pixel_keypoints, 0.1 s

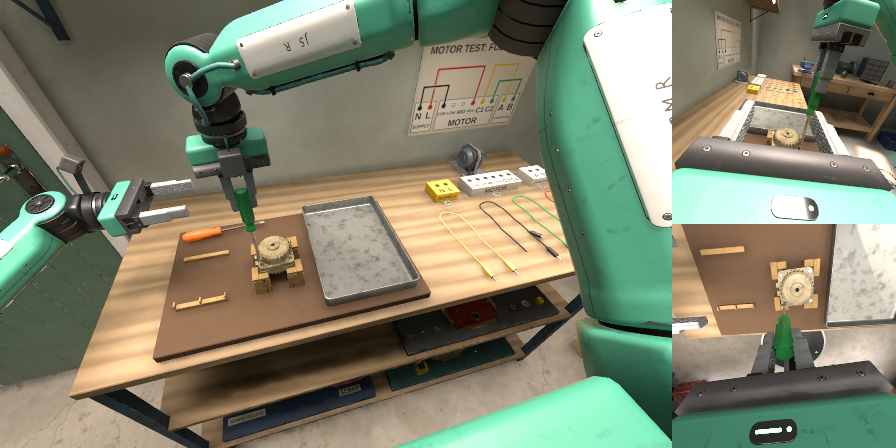R -163 -40 488, 0 73 68, 94 -24 26, 21. L -291 -50 528, 97 -19 18, 26 66 -71, 75. Base. Camera 581, 0 -73 -68

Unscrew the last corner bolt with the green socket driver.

R389368498401465507413463490 L279476500 B500500500
